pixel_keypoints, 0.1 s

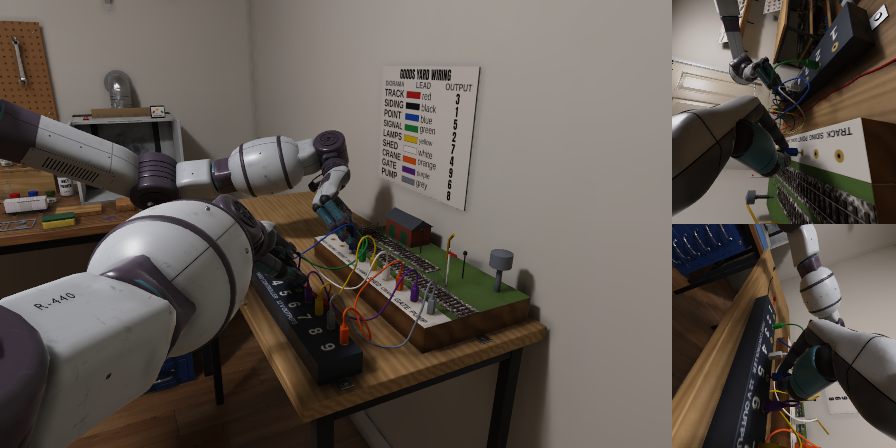R -74 94 843, 60 58 56, -26 -52 81, 0, tips 19 47 152, 26 72 155, 9 56 79. L 36 28 994, 53 83 -17, 48 -13 87, 0, tips 19 -47 152, 24 -72 155, 9 -56 79. Base. Camera 445, 1 -94 -33

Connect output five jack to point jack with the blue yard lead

R417521501461579500459569500t506531487i504468485m500500500 L487453500518517504513519498t506469486i506531486m500500500 B500500500
